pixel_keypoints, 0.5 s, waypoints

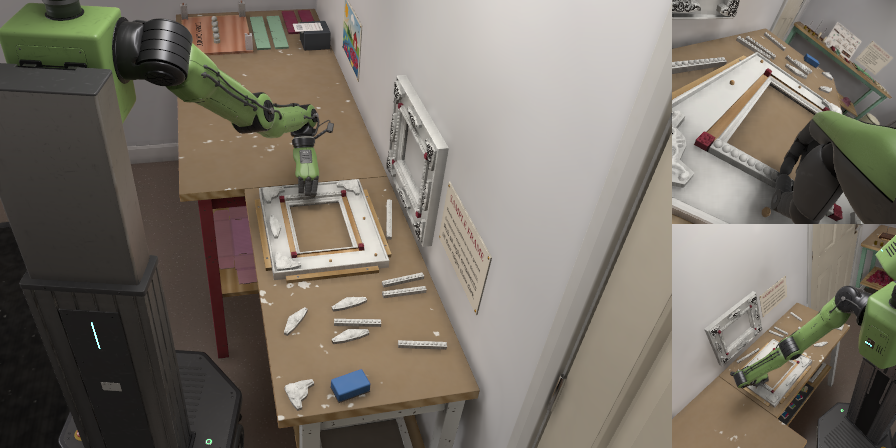R -72 -85 1874, -2 79 61, 12 61 -78, 0, tips 18 37 107, 19 52 108, 7 43 74, -10 40 66. Base. Camera 1171, 3 -77 -64

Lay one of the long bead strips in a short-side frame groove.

R474406502474454505476462502t500503499i500499499m500500500r500500500 B500500500
